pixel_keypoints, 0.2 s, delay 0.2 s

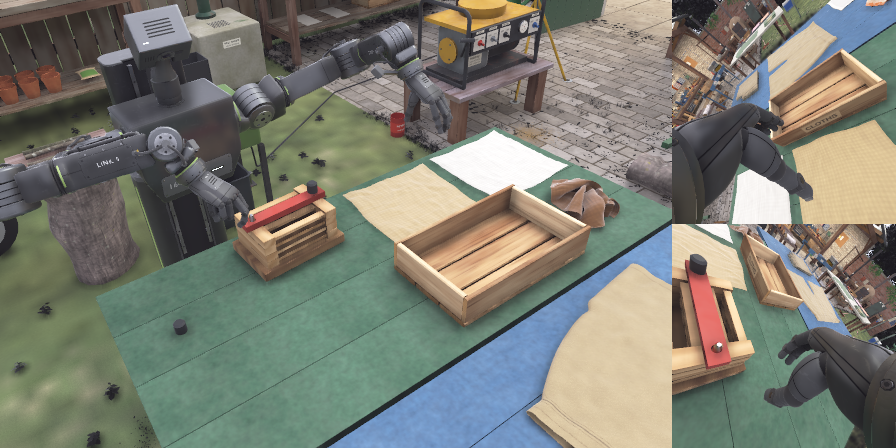R -225 -11 1148, 7 79 61, 96 12 -26, 44, tips 13 11 105, 20 67 105, 5 67 105, -9 33 56, -18 33 50. L 211 -240 1303, 6 80 60, -75 -36 56, 81, tips 13 10 103, 18 -89 104, 3 -90 105, -11 -90 102, -24 -88 86. Base. Camera 858, -6 -80 -60

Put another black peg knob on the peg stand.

R353464468352532470380539469t500501500i500500500m500500500r500500500l500500500 L589277500 B500500500
